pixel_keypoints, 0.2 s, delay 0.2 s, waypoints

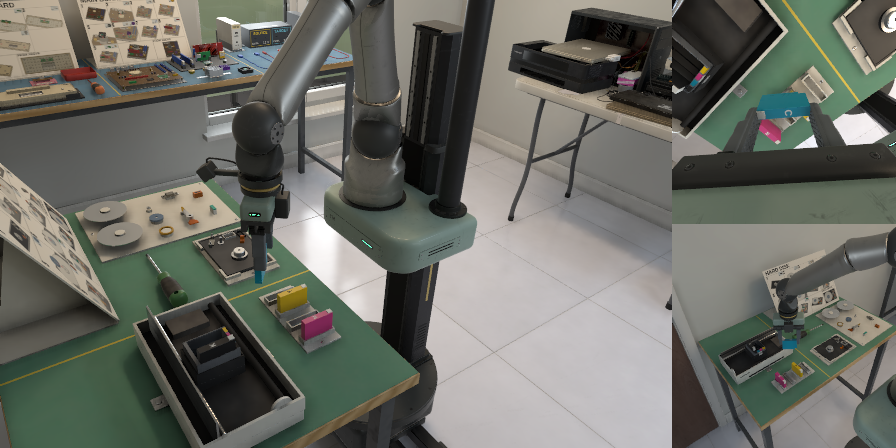R -123 48 930, -3 85 52, 6 -52 85, 56. Camera 677, 3 -85 -52

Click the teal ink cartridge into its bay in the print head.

R406458447421570462401541441
